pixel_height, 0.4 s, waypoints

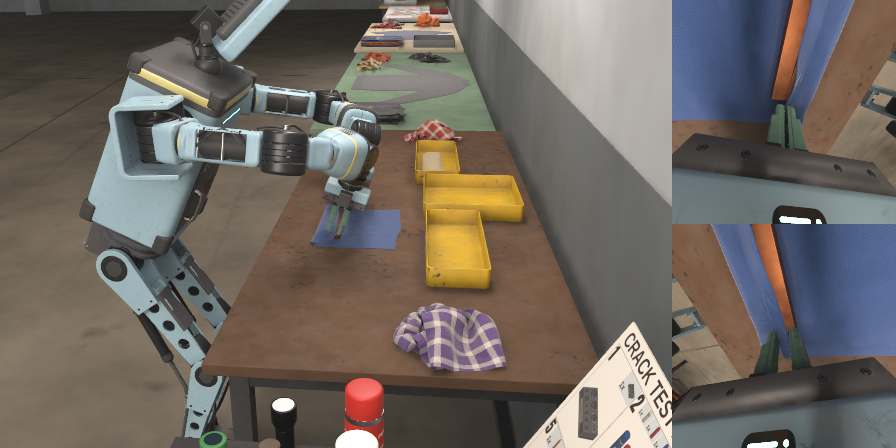R -11 668 1664, -31 95 4, 94 31 -14, 16. L 8 668 1855, -31 95 4, -95 -31 9, 2. Base. Camera 701, -1 37 93, 100 1 0

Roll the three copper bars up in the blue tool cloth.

R335227032500500499500 L342201034499500499514 B500500500
